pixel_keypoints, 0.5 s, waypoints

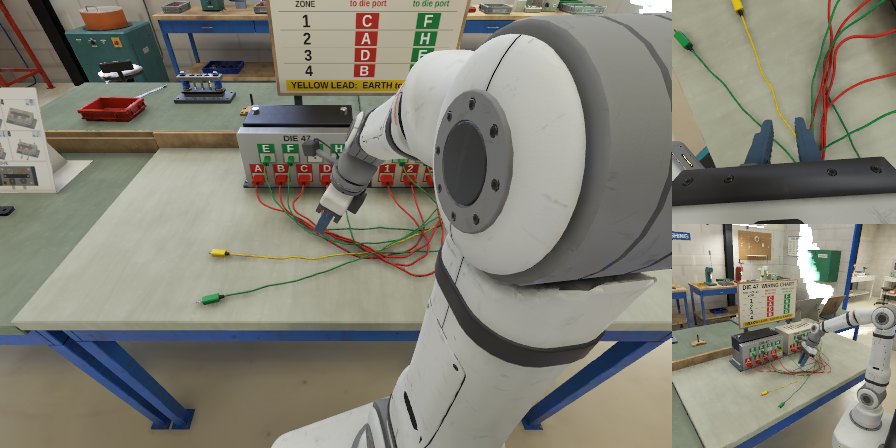R -26 -4 643, -37 58 72, 34 -64 69, 25. Base. Camera 550, 0 -74 -68

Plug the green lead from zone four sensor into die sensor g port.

R413489444397572411398542426 B500500500
